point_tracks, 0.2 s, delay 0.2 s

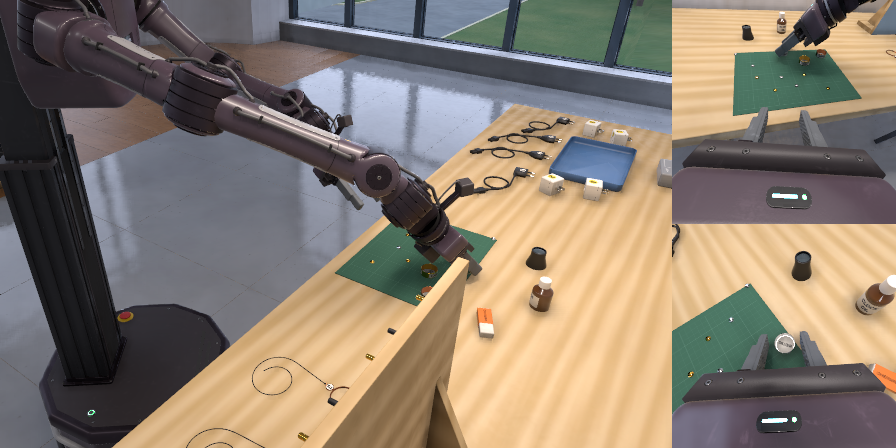R 239 67 1012, 60 48 63, 42 48 -77, 45. L 66 -52 1148, 57 77 -29, -74 34 -58, 45. Camera 602, 1 -85 -52
0: (432.4, 228.5, 0.936)
1: (454.1, 250.3, 1.037)
2: (475.4, 268.9, 0.987)
10: (333.5, 156.0, 1.183)
11: (355.1, 203.0, 1.130)
12: (377.2, 193.2, 1.167)

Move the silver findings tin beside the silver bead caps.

0: (432.9, 230.4, 0.938)
1: (454.6, 252.1, 1.039)
2: (475.8, 270.7, 0.989)
10: (333.3, 156.0, 1.182)
11: (354.8, 203.0, 1.129)
12: (376.9, 193.2, 1.167)
